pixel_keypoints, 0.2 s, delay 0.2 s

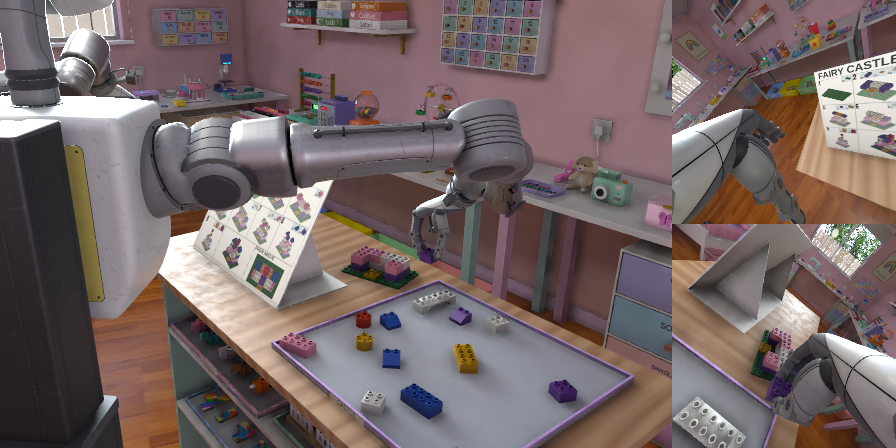R 206 60 1342, 0 93 36, -64 -27 71, 25, tips 15 28 134, 25 69 136, 7 70 135, -11 47 60. L -463 -179 1358, 0 93 36, -10 35 -93, 104, tips 9 10 133, 25 -112 135, 6 -113 135, -11 -113 131. Base. Camera 634, 0 -93 -36

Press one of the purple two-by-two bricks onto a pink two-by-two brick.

R558440547561516551551512541t503542482i497476491m499481491r500500500 L288299500282390500305371500 B500500500
